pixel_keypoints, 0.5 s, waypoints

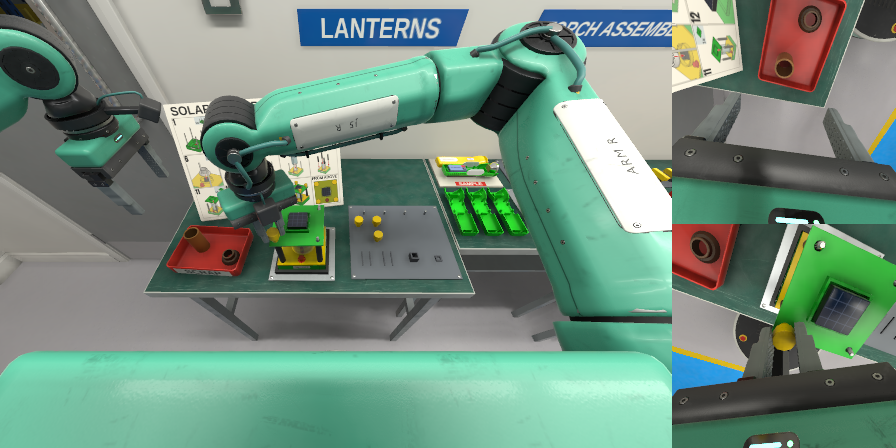R -127 16 445, 0 61 79, 85 -42 33, 23. L -359 -67 429, 0 61 79, 1 79 -61, 90. Base. Head 0 52. Camera 513, 0 -61 -79

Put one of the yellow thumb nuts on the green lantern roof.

R419445499432508524439516475 L259358499298478500326418500 B500500500
